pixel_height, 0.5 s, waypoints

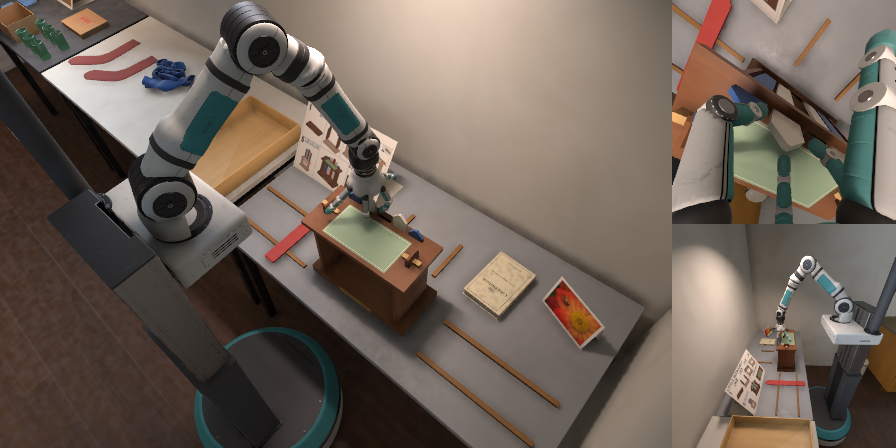R -1 1052 862, 2 100 2, 50 1 -87, 66, tips 0 -43 146, 112 -36 130, 24 32 147, -23 32 146, -112 -36 130. Base. Camera 1365, -7 79 60, 100 9 0

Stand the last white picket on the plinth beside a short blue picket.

R365187362502477493499t500502501i501500499m500500500r500500500l498499498 B500500500
